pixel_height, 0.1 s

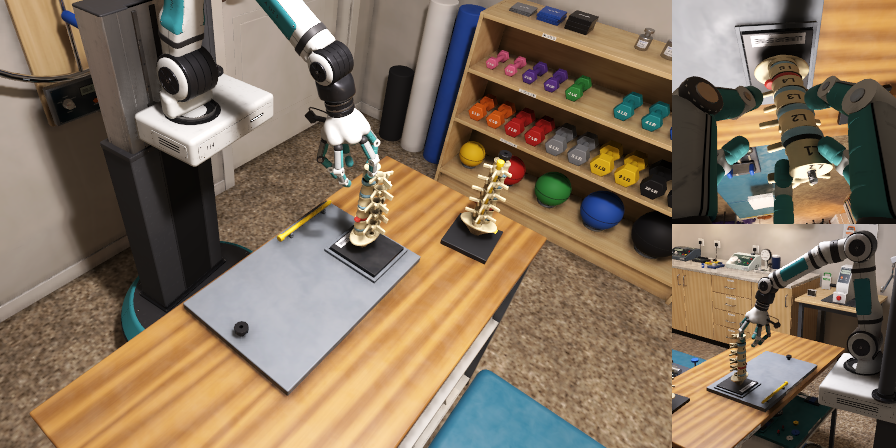R 96 660 893, 28 96 -6, 95 -29 -8, 65, tips 0 -41 147, 39 -13 147, 24 33 146, -24 32 146, -39 -13 146. Base. Camera 921, 6 68 73, 100 -8 0

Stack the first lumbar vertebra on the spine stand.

R353172258500492500499t500500500i500500501m500501500r504501499l500500501 B500500500
